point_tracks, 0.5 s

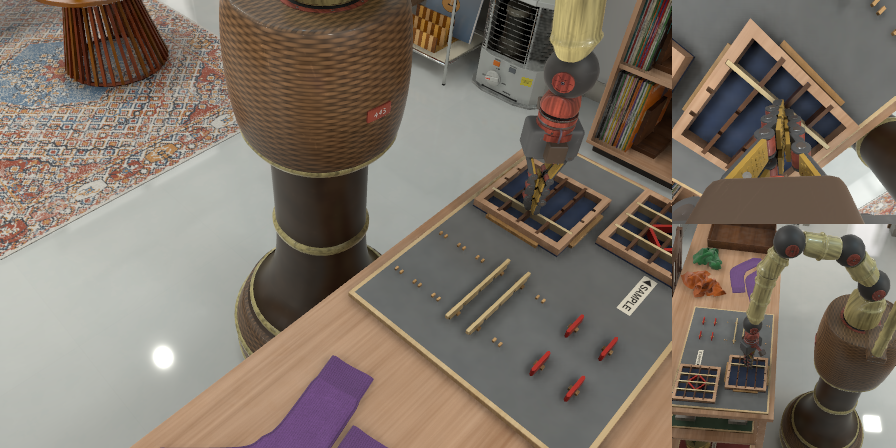R 371 -45 1155, 0 71 71, -100 -1 2, 0. Base. Camera 843, 0 -70 -71
0: (546.2, 149.4, 1.070)
1: (536.2, 199.6, 1.155)
2: (525.6, 199.4, 1.155)
base: (0.000, 0.000, 0.000)

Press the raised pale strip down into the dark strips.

0: (547.4, 148.1, 1.047)
1: (542.6, 199.2, 1.132)
2: (519.8, 198.3, 1.134)
